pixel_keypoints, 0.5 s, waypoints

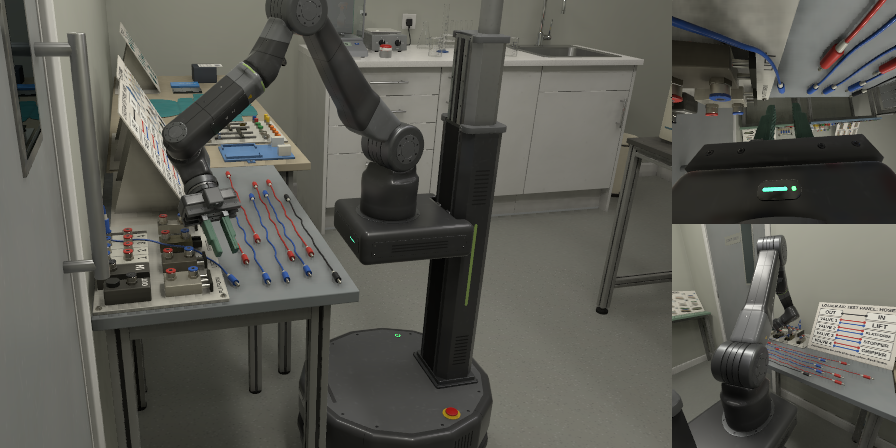R -214 46 1280, 40 83 -38, 84 -18 51, 23. Base. Camera 590, 4 -93 -38

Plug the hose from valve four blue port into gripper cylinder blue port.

R375490489386570489407563489 B500500500
